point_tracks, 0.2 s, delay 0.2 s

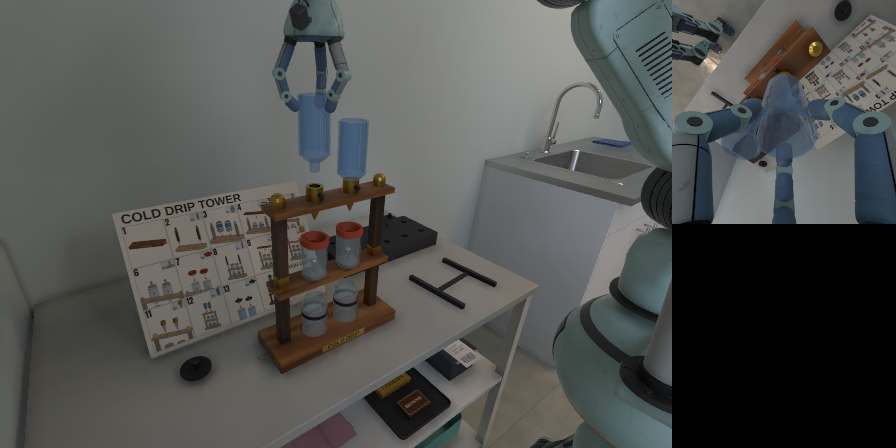R -35 -200 597, -2 91 42, -77 -28 57, 50, tips 0 -32 146, 29 17 146, -29 17 146. Base. Camera 568, 3 -91 -42
0: (313.6, 17.5, 0.547)
1: (330.0, 103.2, 0.577)
2: (298.8, 99.3, 0.617)
3: (0.000, -0.032, 0.146)
4: (0.029, 0.017, 0.146)
5: (-0.029, 0.017, 0.146)
base: (0.000, 0.000, 0.000)

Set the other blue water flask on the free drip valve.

0: (313.7, 20.1, 0.548)
1: (326.2, 105.1, 0.583)
2: (301.8, 101.7, 0.615)
3: (0.000, -0.016, 0.140)
4: (0.010, 0.005, 0.138)
5: (-0.009, 0.005, 0.138)
